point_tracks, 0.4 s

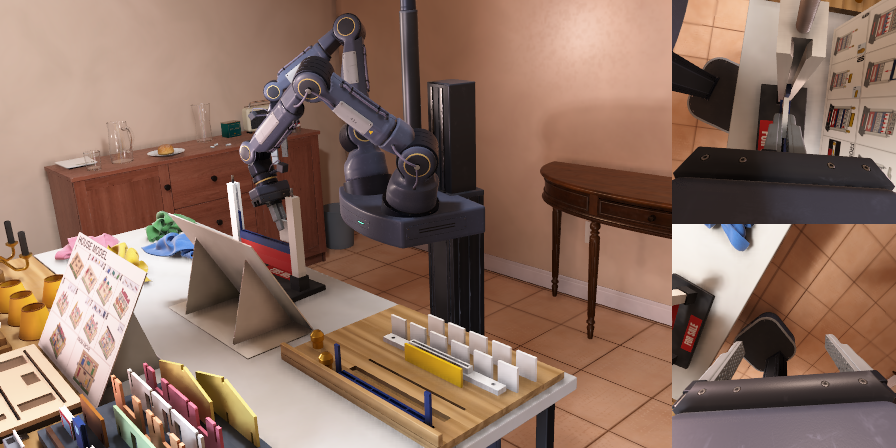R -189 -228 2294, 7 95 29, 19 -30 94, 110. L -150 4 1889, 35 94 -5, -74 24 -62, 5. Base. Camera 737, -7 -95 -29
0: (276.3, 120.9, 2.259)
1: (274.4, 160.1, 2.233)
2: (284.5, 152.2, 2.354)
10: (266.9, 184.5, 1.895)
11: (278.0, 225.5, 1.881)
12: (285.1, 223.3, 1.897)
base: (0.000, 0.000, 0.000)

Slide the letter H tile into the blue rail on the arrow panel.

0: (276.3, 120.9, 2.258)
1: (274.4, 160.1, 2.233)
2: (284.5, 152.2, 2.354)
10: (267.1, 184.9, 1.893)
11: (278.9, 225.7, 1.880)
12: (284.6, 224.0, 1.893)
